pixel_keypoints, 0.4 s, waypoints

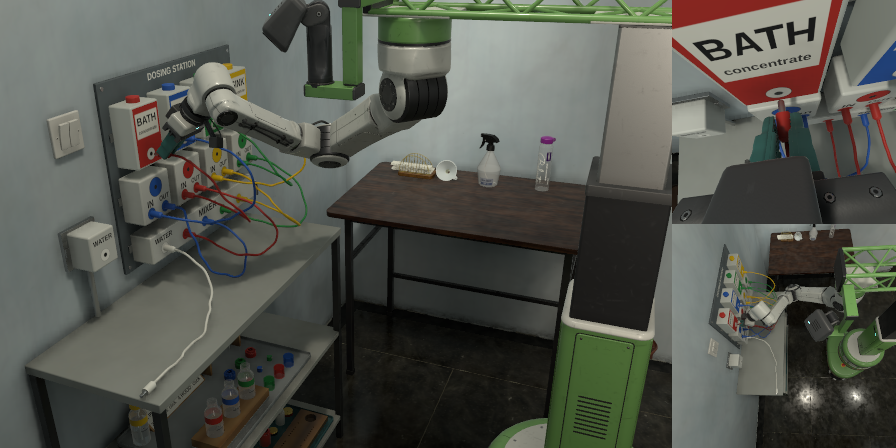R -397 -172 1590, -60 58 55, 40 -38 83, 14. Base. Camera 842, -2 -91 -40

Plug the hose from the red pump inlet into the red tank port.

R355343501326393505332389498 B500500500
